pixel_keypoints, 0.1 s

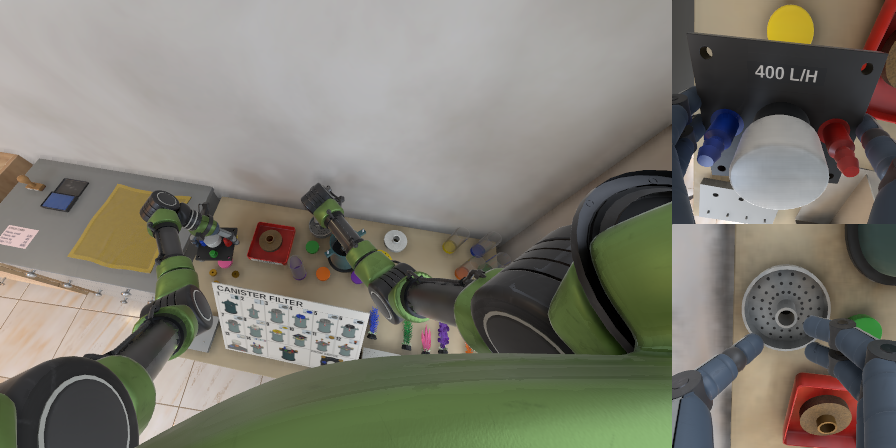R -58 -30 1019, 0 46 89, 7 89 -45, 31, tips 0 -25 146, 12 23 146, -12 24 146. L -408 60 949, 0 45 89, 100 1 0, 113, tips 0 64 146, 12 -66 147, -12 -66 147. Base. Head -14 63. Camera 984, 0 -45 -89

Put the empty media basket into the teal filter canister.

R482462508483479507484498507t500501500i500499500m500499500 L366501499398525499364524499t500454499i500535502m500535502 B500500500 E500500
